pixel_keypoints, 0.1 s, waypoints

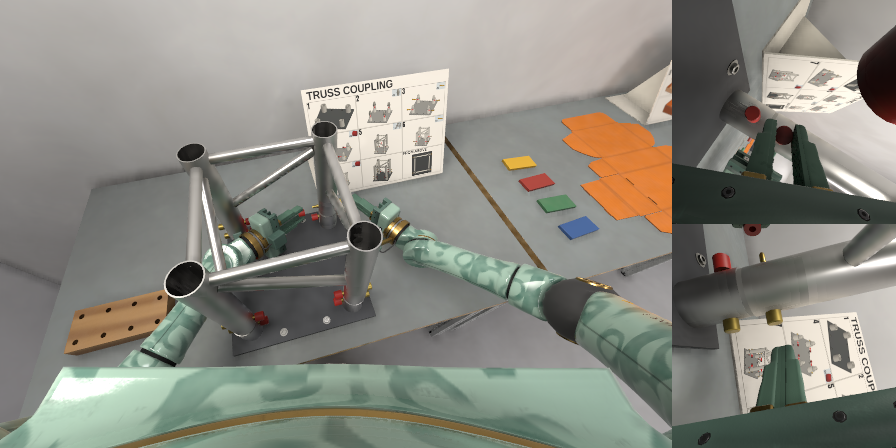R 51 -65 687, -71 -59 38, -1 -54 -84, 0. L -98 -25 668, 65 -52 55, -10 -78 -62, 17. Base. Head 0 57. Camera 635, 0 -54 -84

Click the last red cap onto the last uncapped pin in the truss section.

R554502500518466500518459500 L424518498461475506462484491 B500500500 E502499
